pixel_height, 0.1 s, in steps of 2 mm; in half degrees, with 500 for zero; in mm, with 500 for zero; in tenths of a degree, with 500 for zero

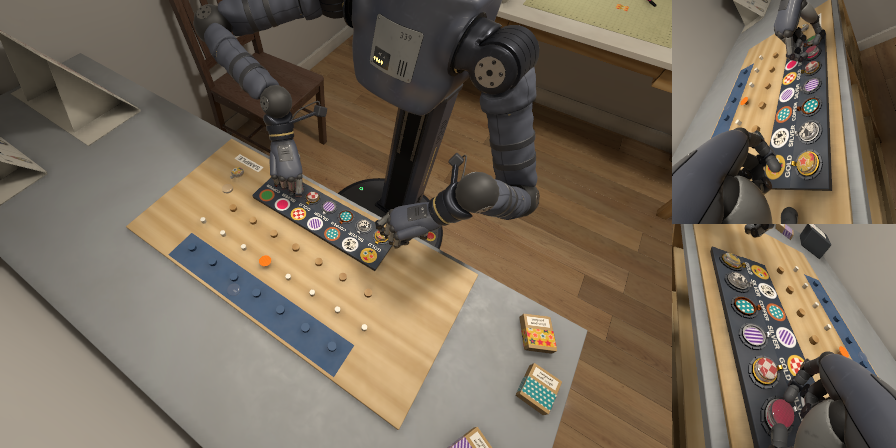R -101 736 589, 0 100 0, 19 0 -98, 14, tips 18 26 107, 18 65 108, 6 45 63, -10 43 56, -22 42 51. L 151 695 417, -1 100 0, 100 1 -8, 24, tips 16 -20 106, 16 -74 107, 6 -44 74, -10 -40 66, -22 -39 59. Base. Camera 1582, 0 84 54, 100 -1 0

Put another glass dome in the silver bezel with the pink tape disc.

R295188422500500500486t500503498i501495498m500500500r500500500l500500500 L399236444500500500501t500500500i500500500m500500500r500500500l500500500 B500500500
